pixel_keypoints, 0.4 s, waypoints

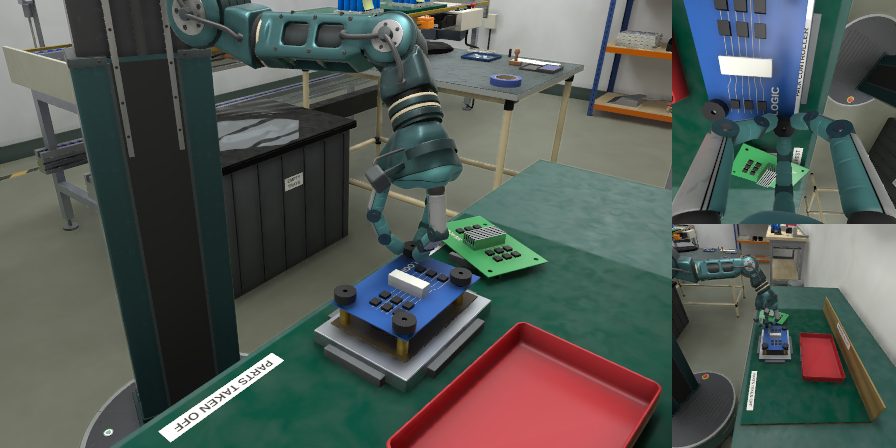R 97 26 709, 0 89 46, -40 -42 81, 18, tips 0 -17 151, 15 9 151, -15 9 151. Base. Camera 428, 0 -89 -46

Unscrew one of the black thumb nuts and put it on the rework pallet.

R581390499588534499563515497t500496500i502502500m498502500 B500500500
